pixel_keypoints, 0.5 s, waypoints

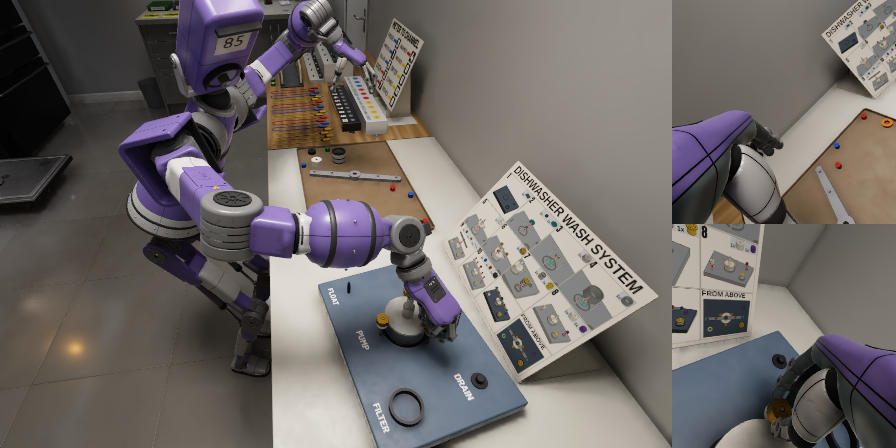R 197 208 705, 1 75 67, 67 49 -56, 15, tips 11 30 124, 24 59 124, 6 61 124, -10 43 55. L 49 -409 1056, 1 75 66, -99 -6 8, 96, tips 15 12 123, 21 -106 124, 4 -106 125, -13 -107 122. Base. Camera 730, -1 -75 -66

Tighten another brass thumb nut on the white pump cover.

R608598497593647493600659501t512529488i497488495m500487494r500500500 L516233499 B500500500
